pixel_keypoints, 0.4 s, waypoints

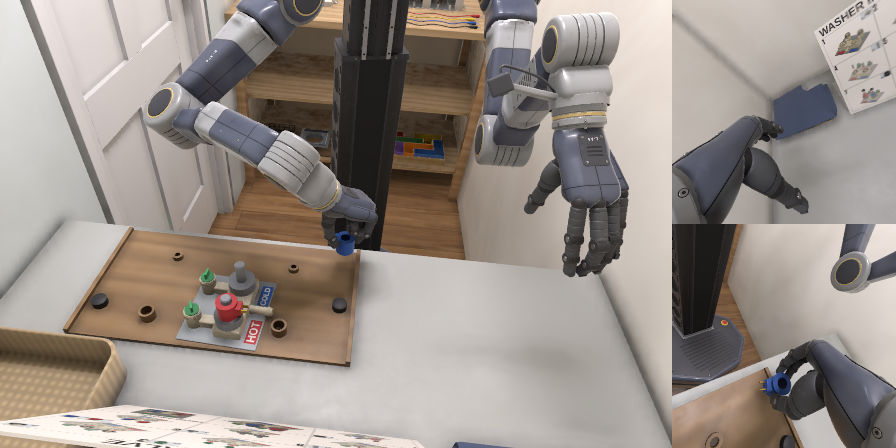R 18 25 836, -4 75 66, 87 -31 39, 27, tips 15 24 124, 24 66 126, 6 66 125, -9 40 60, -21 39 54. L 282 14 602, -5 75 65, -14 -65 74, 96, tips 15 12 123, 21 -106 124, 4 -106 125, -13 -107 122, -28 -104 102. Base. Camera 657, 4 -74 -67

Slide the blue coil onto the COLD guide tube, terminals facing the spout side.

R490416442480498462498504434t501512497i499493498m500494498r500501497l500501498 L751399500 B500500500
